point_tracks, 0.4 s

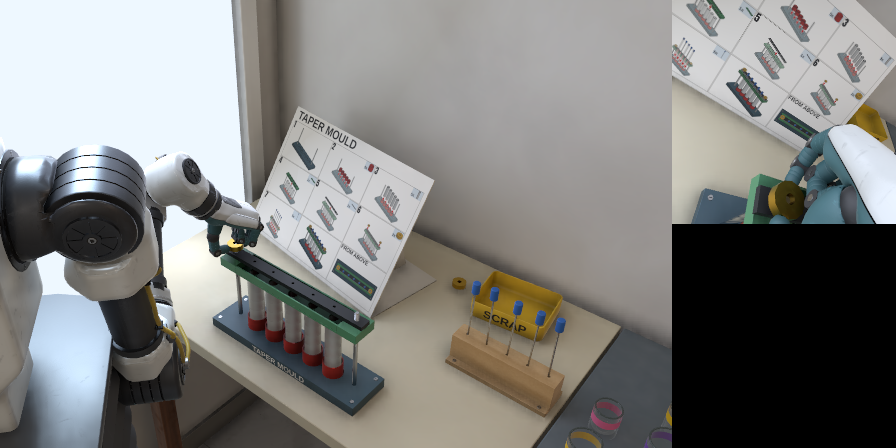R -182 50 1300, -2 82 57, 83 -30 47, 14, tips 17 27 106, 17 66 108, 6 45 63, -10 43 56, -22 42 52. Base. Camera 1729, 1 -83 -56
0: (231.6, 194.7, 1.233)
1: (227.3, 253.1, 1.292)
2: (244.1, 247.2, 1.308)
3: (0.017, 0.027, 0.106)
4: (0.017, 0.066, 0.108)
5: (0.006, 0.045, 0.063)
6: (-0.010, 0.043, 0.056)
7: (-0.022, 0.042, 0.052)
base: (0.000, 0.000, 0.000)

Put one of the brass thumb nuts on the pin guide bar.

0: (231.2, 194.3, 1.235)
1: (226.4, 253.3, 1.293)
2: (244.8, 246.4, 1.311)
3: (0.017, 0.024, 0.107)
4: (0.017, 0.068, 0.107)
